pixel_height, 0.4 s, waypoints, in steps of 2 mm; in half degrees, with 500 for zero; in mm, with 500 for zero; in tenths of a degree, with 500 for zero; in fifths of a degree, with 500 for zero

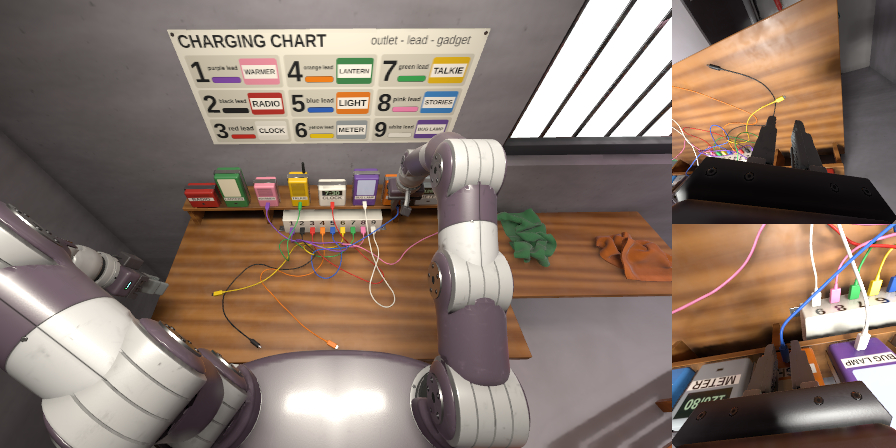R 199 660 594, 0 96 27, -100 1 -1, 21. L -418 595 282, 19 95 25, -87 5 49, 24. Base. Head 0 52. Camera 1621, 0 79 61, 100 0 0

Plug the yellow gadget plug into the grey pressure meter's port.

R403209502500500500500 L155284513500500500499
